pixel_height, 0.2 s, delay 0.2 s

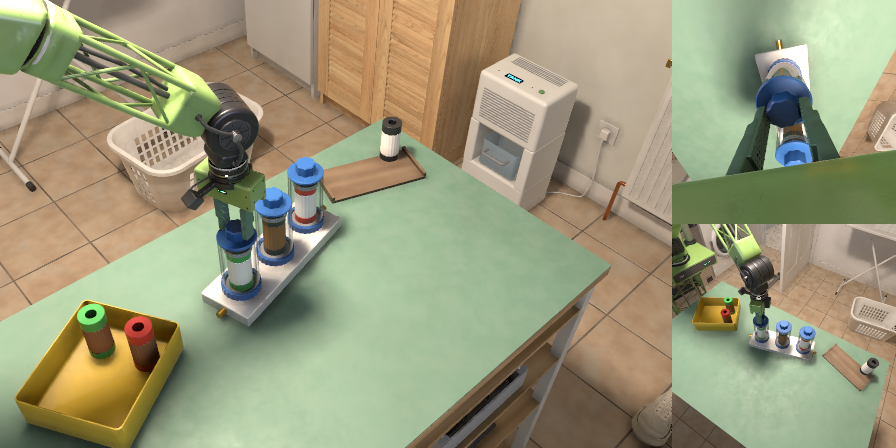R -153 874 882, 2 100 0, -88 1 47, 38. Base. Camera 1054, 2 69 72, 100 -3 0

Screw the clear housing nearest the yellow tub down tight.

R235230181501575500491 B500500500
